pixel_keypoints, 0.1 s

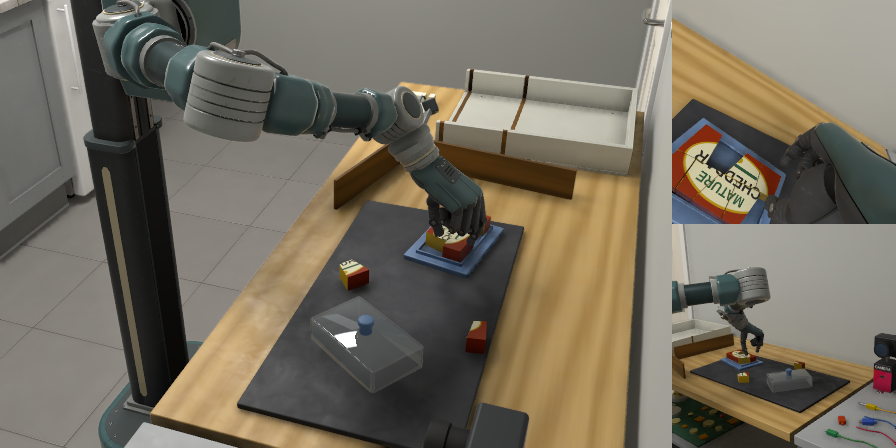R 191 15 1291, 3 83 56, 88 25 -41, 23, tips 15 20 124, 15 74 125, 6 43 74, -10 41 64, -22 40 57. Base. Camera 758, 0 -85 -52

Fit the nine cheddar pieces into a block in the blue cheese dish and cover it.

R621416500603507500631518499t500500500i500500500m500500500r500499502l500500502 B500500500
